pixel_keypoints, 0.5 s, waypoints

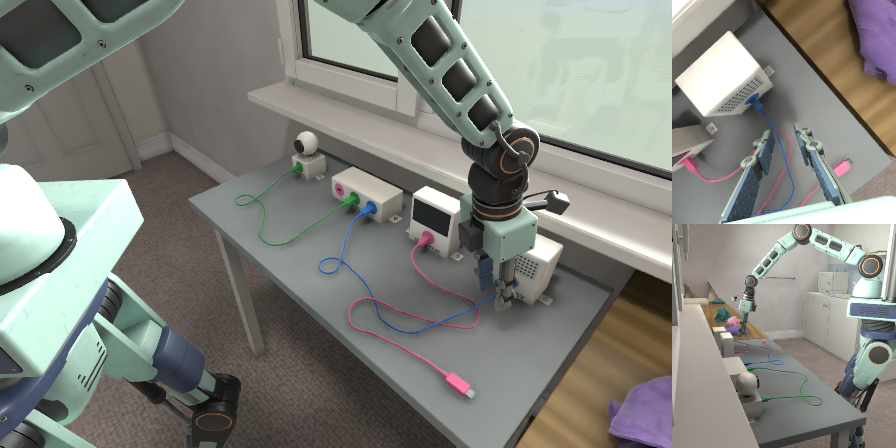R 264 108 642, 24 73 64, 29 57 -77, 36. Base. Camera 578, -5 -79 -61

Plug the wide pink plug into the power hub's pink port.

R636555443640621434640663430 B500500500
